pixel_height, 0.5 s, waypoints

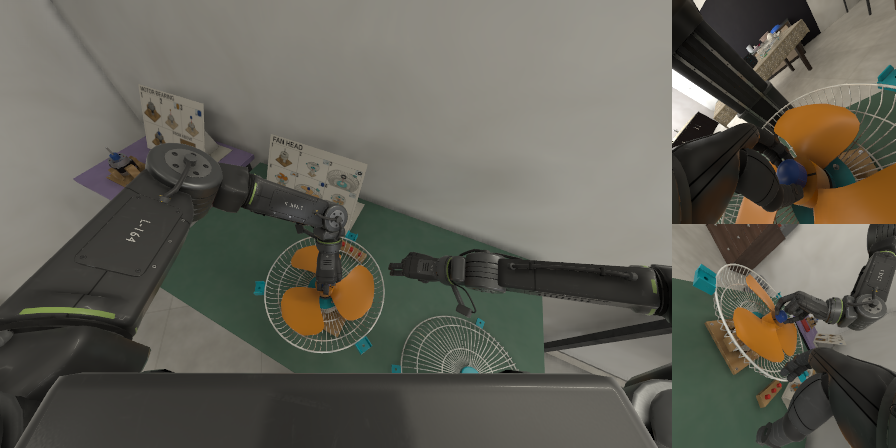R 191 576 241, -2 96 29, -96 -10 25, 64, tips 13 1 105, 19 77 106, 6 78 106, -8 34 56, -18 33 50. L -32 599 230, 1 100 0, 5 0 100, 23, tips 13 -18 105, 20 -55 105, 5 -54 105, -8 -36 47, -18 -35 43. Base. Head 0 54. Camera 789, 0 81 58, 100 0 0

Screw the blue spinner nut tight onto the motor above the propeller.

R406274213500500500500t500500500i500500500m500501500r500500500l500500500 L323281189500633501485t502472490i498514495m500511495r500500500l500500500 B500500500 E501500
